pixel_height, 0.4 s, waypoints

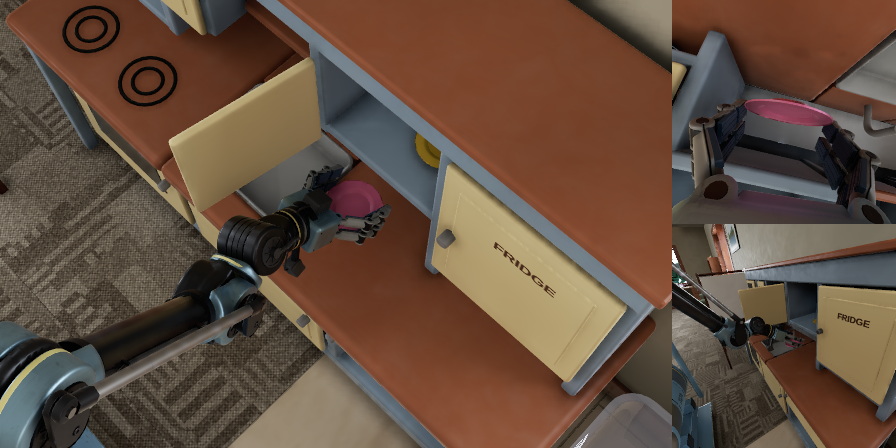R -12 1324 654, 60 56 57, -71 4 70, 98. Camera 1461, -3 91 42, 100 4 0

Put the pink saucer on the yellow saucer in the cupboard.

R356190227498506498492
